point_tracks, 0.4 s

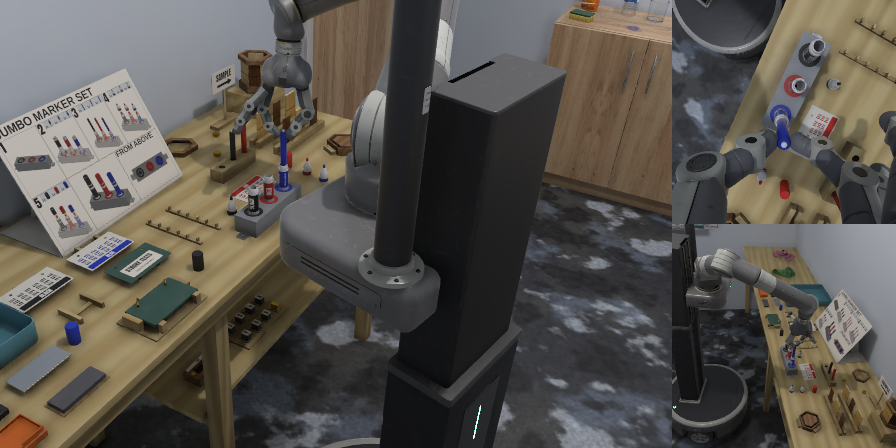R -122 -221 1637, -9 91 40, -99 -12 4, 10, tips 0 -18 176, 30 102 172, 0 16 178, -30 106 171. Camera 1717, 4 -84 -55
0: (285.7, 77.1, 1.589)
1: (289.0, 129.1, 1.636)
2: (276.1, 127.7, 1.637)
3: (0.000, -0.018, 0.176)
4: (0.030, 0.102, 0.172)
5: (0.000, 0.016, 0.178)
6: (-0.030, 0.106, 0.171)

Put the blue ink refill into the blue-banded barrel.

0: (285.8, 101.5, 1.621)
1: (286.7, 151.5, 1.669)
2: (278.4, 150.5, 1.670)
3: (0.000, -0.014, 0.175)
4: (0.030, 0.103, 0.172)
5: (0.000, 0.010, 0.176)
6: (-0.030, 0.113, 0.167)
